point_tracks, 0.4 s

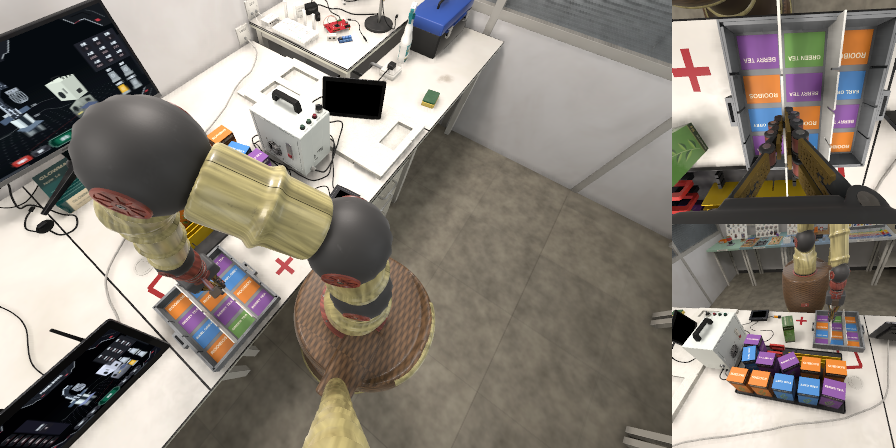R -368 197 847, -3 44 90, -61 70 -36, 2. Base. Camera 955, 0 -45 -89
0: (202.4, 275.5, 0.739)
1: (221.0, 282.8, 0.851)
2: (215.6, 288.3, 0.843)
base: (0.000, 0.000, 0.000)

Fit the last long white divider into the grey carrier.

0: (203.6, 276.7, 0.743)
1: (221.6, 284.0, 0.854)
2: (216.8, 288.9, 0.847)
